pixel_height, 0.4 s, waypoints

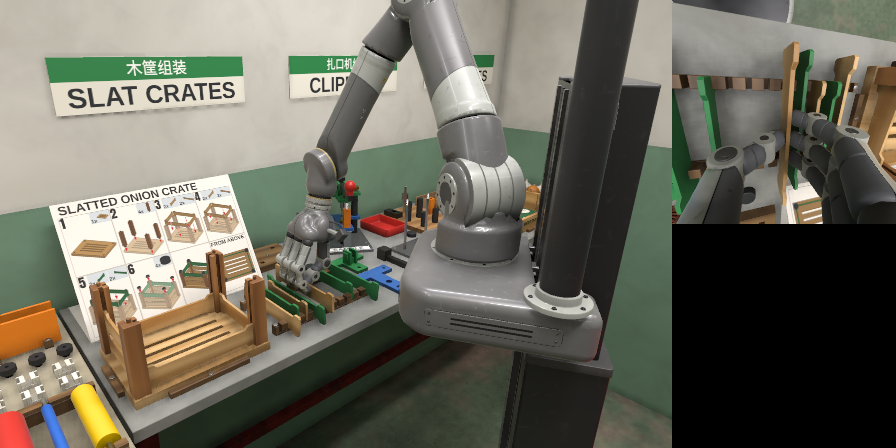R -76 510 1004, -19 97 -16, -73 -24 -64, 2, tips 0 -10 175, 30 15 177, 0 15 177, -30 15 177. Base. Camera 570, 0 34 94, 100 0 0

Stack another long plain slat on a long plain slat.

R276243166505545491498t500511495i500494498m500495498r500494498 B500500500
